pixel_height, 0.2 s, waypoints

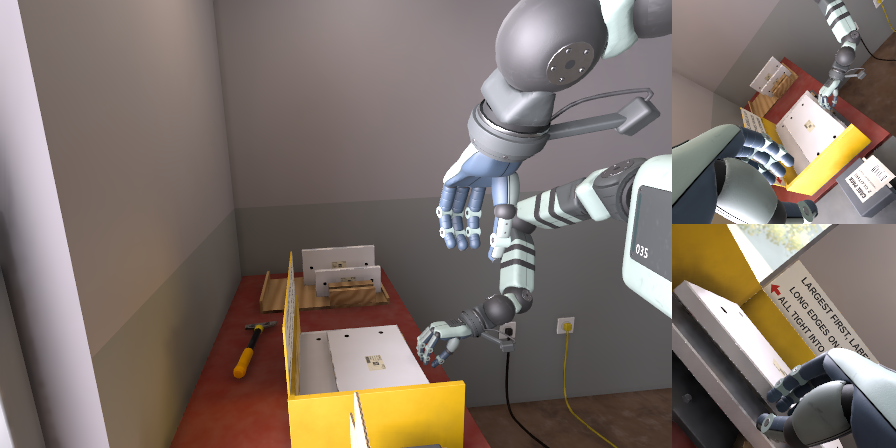R 191 509 790, -53 84 -10, -83 -54 -16, 12, tips 12 25 105, 18 49 106, 3 50 106, -10 50 102. L 150 120 394, -1 100 -2, 17 -2 -99, 36, tips 12 -15 104, 18 -64 105, 3 -64 105, -10 -64 102. Base. Camera 576, -1 22 97, 100 4 0

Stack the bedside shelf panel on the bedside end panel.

R429360068501508484491t500505500i500494500m500494500r500495500 L481244456500500500499t500500500i500500500m501500500r500500500 B500500500
